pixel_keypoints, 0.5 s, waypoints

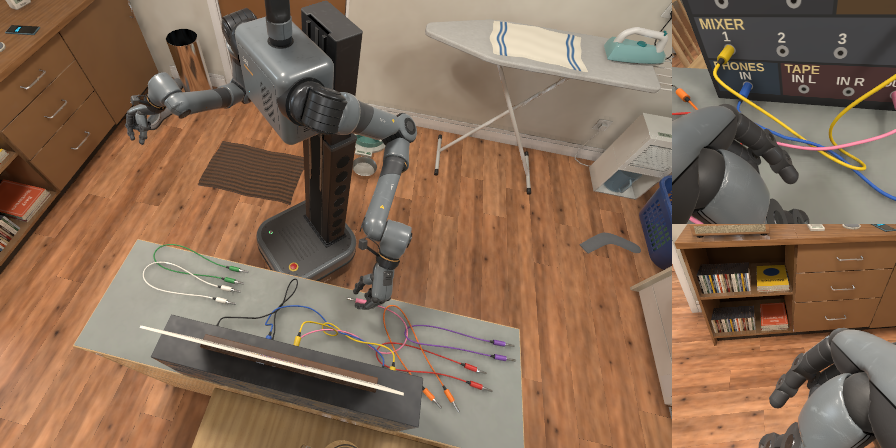R -663 -289 1208, -26 86 43, -79 -44 41, 11, tips 17 27 124, 25 65 125, 6 44 75, -13 40 67. L 67 213 1040, -55 46 70, -25 -89 39, 11, tips 17 -27 124, 25 -66 125, 6 -44 75, -13 -40 67. Base. Camera 1076, 5 -52 -85

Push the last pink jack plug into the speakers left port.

R304317499304373501301369498t500500500i500500500m500500499r500500499 L558594534532603536533615539t500500500i500500500m500500500r500500500 B500500499
